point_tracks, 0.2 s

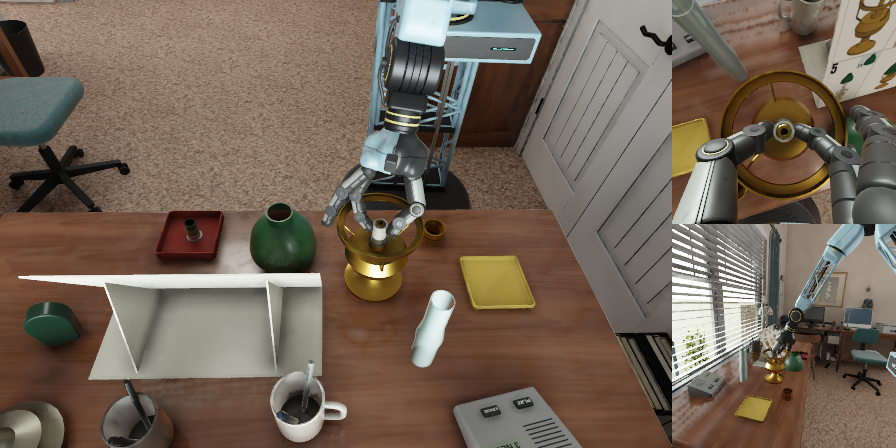R 83 -1 778, -15 91 38, -95 -23 18, 20, tips 0 -23 175, 30 94 176, 0 20 177, -30 96 176. Camera 754, 1 -66 -75
0: (392.6, 160.2, 0.732)
1: (390.3, 225.1, 0.774)
2: (369.2, 220.1, 0.782)
3: (0.000, -0.023, 0.175)
4: (0.030, 0.094, 0.176)
5: (0.000, 0.020, 0.177)
6: (-0.030, 0.096, 0.176)

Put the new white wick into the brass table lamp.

0: (392.8, 159.8, 0.731)
1: (390.9, 224.9, 0.773)
2: (368.8, 219.6, 0.781)
3: (0.000, -0.024, 0.175)
5: (0.000, 0.021, 0.177)
6: (-0.030, 0.095, 0.176)
